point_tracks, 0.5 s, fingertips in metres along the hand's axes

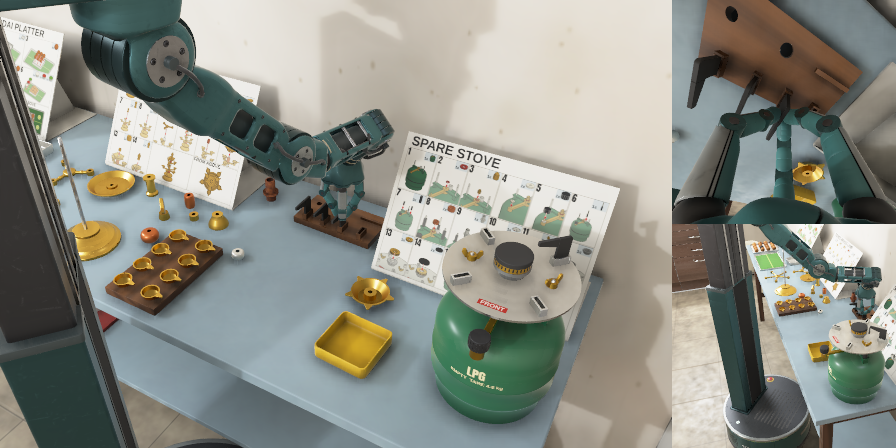R 15 -25 1450, 0 79 61, 86 31 -41, 2, tips 0 -13 152, 6 4 151, -7 4 150. Base. Camera 928, 0 -80 -61
0: (341.7, 166.3, 1.377)
1: (337.3, 210.3, 1.454)
2: (345.9, 213.3, 1.445)
3 thumb: (0.000, -0.013, 0.152)
4 index: (0.006, 0.004, 0.151)
5 middle: (-0.007, 0.004, 0.150)
base: (0.000, 0.000, 0.000)

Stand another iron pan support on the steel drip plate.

0: (341.8, 156.9, 1.362)
1: (337.8, 202.0, 1.439)
2: (345.5, 204.8, 1.431)
3 thumb: (0.000, -0.001, 0.146)
4 index: (-0.003, -0.003, 0.145)
5 middle: (0.000, -0.002, 0.145)
